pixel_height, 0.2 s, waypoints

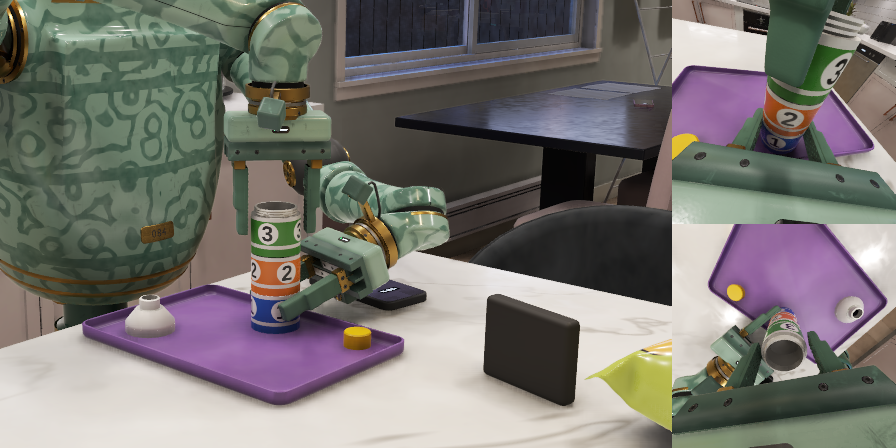R -61 296 1202, -1 100 0, -98 -1 -21, 64. L -61 388 1202, -78 34 -53, -56 1 83, 53. Camera 421, 0 24 97, 100 -2 0

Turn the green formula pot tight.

R275220126500492500500 L275301032500500500487
